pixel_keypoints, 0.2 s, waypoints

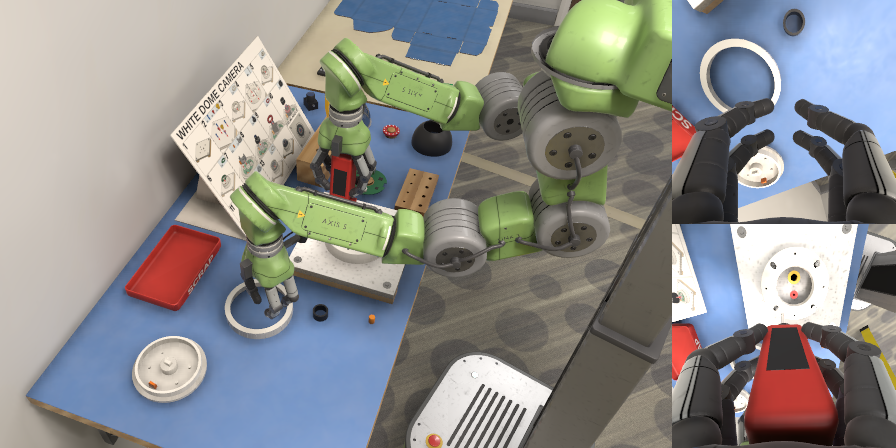R 13 -83 1193, -2 70 71, 94 26 -22, 32, tips 19 -23 146, 18 25 146, -18 27 147, -18 -24 146. L -119 139 1124, -1 69 73, 63 57 -53, 19, tips 18 18 146, 18 -18 146, -18 -18 146, -18 18 146. Base. Camera 1042, 2 -69 -72

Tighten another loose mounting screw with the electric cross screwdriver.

R530363487517435487536441489t499529487i501458477m500456477r501542478 L432548499444622497430599500t500500500i500499500m500500500r500501500 B500500500
